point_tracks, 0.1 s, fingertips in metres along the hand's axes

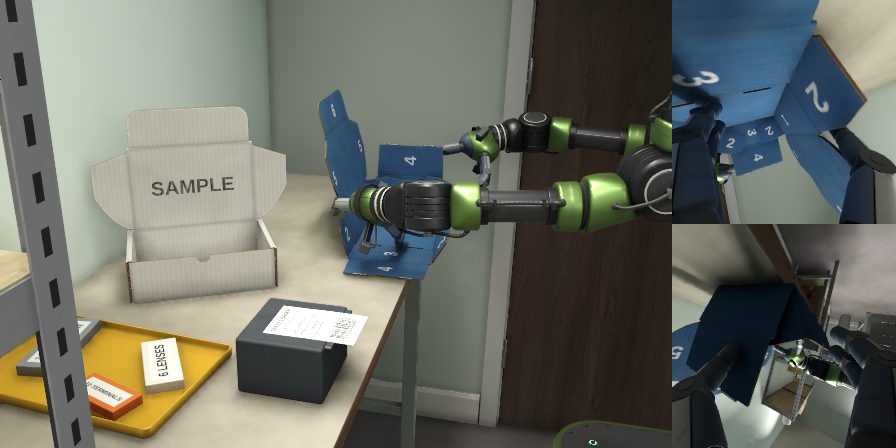R 245 -100 1473, -65 63 -42, 76 50 -42, 100, tips 0 -59 146, 12 58 146, -12 58 147. L 55 -4 1295, -11 22 97, -94 -35 -3, 116, tips 0 60 147, 12 -74 146, -12 -74 147. Base. Camera 1279, 0 -94 -33
0: (480.3, 143.9, 1.523)
1: (426.2, 163.6, 1.499)
2: (472.3, 189.8, 1.448)
3 thumb: (0.000, -0.059, 0.146)
4 index: (0.012, 0.058, 0.146)
5 middle: (-0.012, 0.058, 0.147)
10: (374.4, 205.3, 1.179)
11: (330.2, 207.9, 1.293)
12: (397.6, 233.4, 1.297)
13 thumb: (0.000, 0.060, 0.147)
14 index: (0.012, -0.074, 0.146)
15 middle: (-0.012, -0.074, 0.147)
base: (0.000, 0.000, 0.000)

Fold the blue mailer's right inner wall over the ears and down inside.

0: (479.9, 144.0, 1.523)
1: (426.2, 164.0, 1.498)
2: (471.8, 189.9, 1.448)
3 thumb: (0.000, -0.057, 0.145)
10: (377.8, 210.7, 1.184)
11: (333.0, 211.9, 1.298)
12: (399.1, 239.3, 1.302)
13 thumb: (0.000, 0.050, 0.147)
14 index: (0.012, -0.091, 0.138)
